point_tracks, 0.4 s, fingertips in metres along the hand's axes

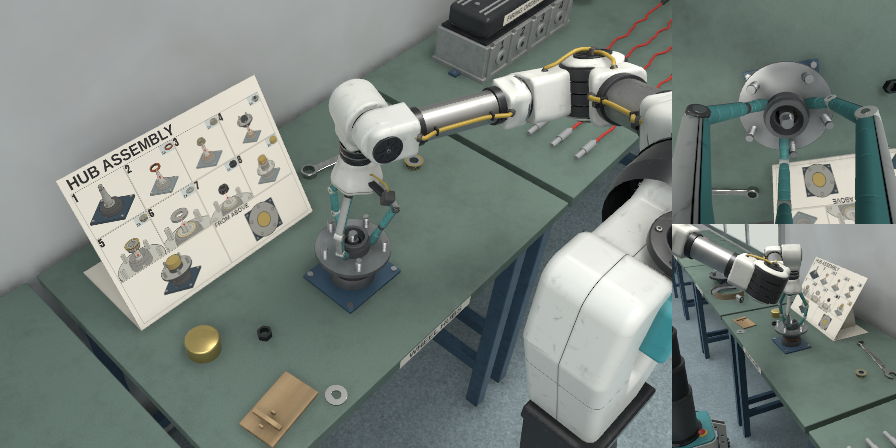R 33 30 1290, -1 70 72, -100 6 -7, 54, tips 0 -31 198, 30 20 199, -29 17 199. Base. Camera 1043, 0 -70 -72
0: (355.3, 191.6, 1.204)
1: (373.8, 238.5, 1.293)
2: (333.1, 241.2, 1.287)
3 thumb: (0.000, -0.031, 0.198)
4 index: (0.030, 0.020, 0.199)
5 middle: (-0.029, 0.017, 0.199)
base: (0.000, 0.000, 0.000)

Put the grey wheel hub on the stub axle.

0: (355.6, 194.0, 1.207)
1: (369.7, 241.0, 1.295)
2: (337.3, 243.0, 1.291)
3 thumb: (0.000, 0.011, 0.182)
4 index: (-0.024, -0.014, 0.172)
5 middle: (0.024, -0.014, 0.172)
